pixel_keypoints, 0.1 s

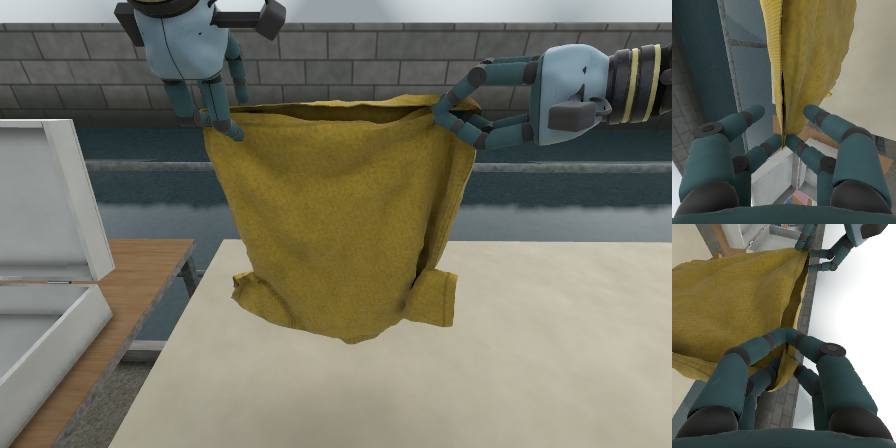R 131 -130 359, -80 -9 59, -24 -86 -45, 0, tips 19 -3 131, 19 6 133, -19 8 134, -19 -6 132. L -134 -134 377, 0 37 93, -1 93 -37, 40, tips 19 28 131, 19 -28 131, -19 -8 130, -19 9 130. Base. Head 0 32. Camera 615, 0 -85 -52

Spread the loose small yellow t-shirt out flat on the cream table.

R786308378631359405628323397t500522486i500464474m500461473r500536475 L317173374371380400380311416t500500500i500500500m500510495r500489495
